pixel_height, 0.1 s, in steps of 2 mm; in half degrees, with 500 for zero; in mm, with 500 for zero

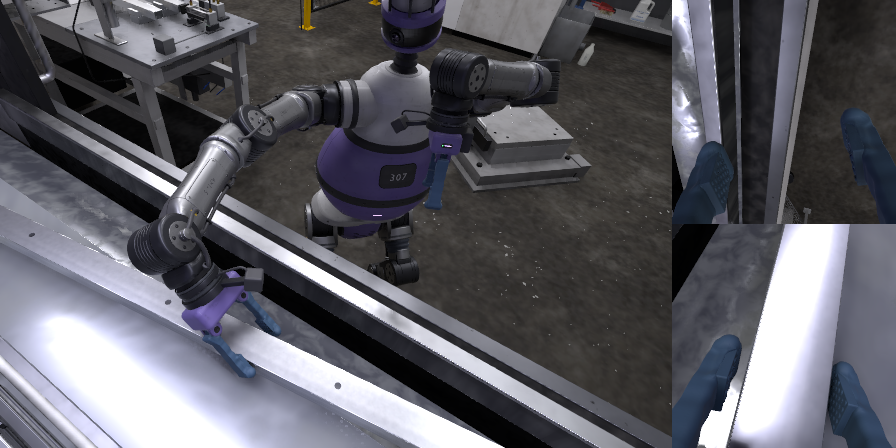R -71 556 252, 57 76 -31, -41 -6 -91, 59. L 225 456 530, 3 97 -25, 18 24 95, 76. Camera 1633, 7 73 68, 100 -9 0

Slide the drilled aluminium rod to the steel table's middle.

R256347537501500501506 L431189589
